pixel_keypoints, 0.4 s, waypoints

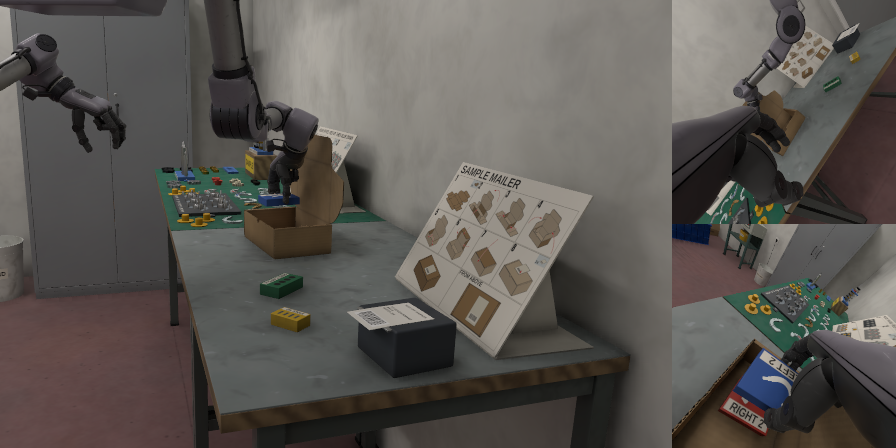R -150 -75 1604, -3 97 23, -45 -22 87, 62, tips 15 10 124, 24 87 126, 5 87 125, -12 43 56, -28 39 52. L -556 -189 1406, 15 91 38, -99 14 6, 52, tips 15 -13 124, 24 -80 126, 5 -81 125, -11 -40 67, -27 -37 59. Base. Camera 420, 3 -97 -23

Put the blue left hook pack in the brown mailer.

R444414505449483509440476501t501517498i499491500m500490499r500500500l500499501 L252306500254384500281377500t500500500i500500500r500500500l500499500 B500500500
